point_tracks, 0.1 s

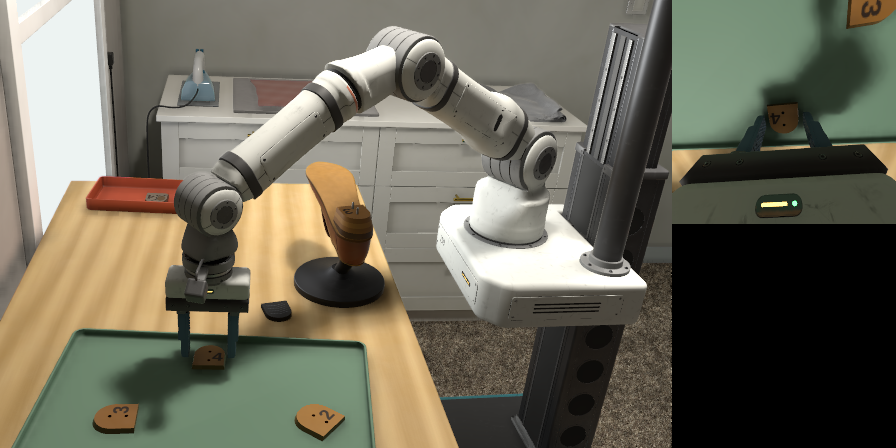R -181 175 1060, -7 90 43, -100 -4 -9, 53. Base. Camera 653, 7 -90 -43
0: (207.7, 272.7, 1.009)
1: (233.7, 346.6, 1.063)
2: (181.6, 345.5, 1.057)
base: (0.000, 0.000, 0.000)

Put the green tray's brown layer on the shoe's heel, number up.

0: (208.2, 278.9, 1.012)
1: (234.1, 352.3, 1.067)
2: (182.2, 351.2, 1.060)
base: (0.000, 0.000, -0.001)
